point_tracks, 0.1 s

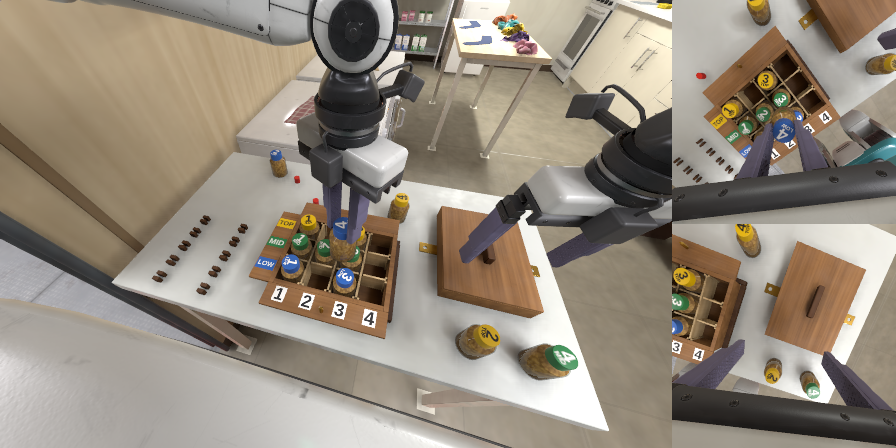R 277 49 362, 1 54 84, 100 4 -3, 128. L 13 5 379, 0 62 78, 71 55 -44, 34. Base. Head 15 51. Camera 501, 0 -63 -78
0: (578.6, 209.2, 0.261)
1: (463.3, 252.3, 0.365)
2: (560.0, 256.6, 0.359)
10: (345.7, 166.2, 0.285)
11: (354.9, 235.4, 0.367)
12: (331.2, 217.0, 0.391)
base: (0.000, 0.000, 0.000)
head: (0.260, 0.892)

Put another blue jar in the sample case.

0: (578.4, 209.2, 0.261)
1: (463.2, 252.2, 0.365)
2: (559.7, 256.5, 0.360)
10: (377.8, 191.0, 0.277)
11: (379.4, 255.4, 0.360)
12: (355.5, 236.9, 0.382)
head: (0.259, 0.891)
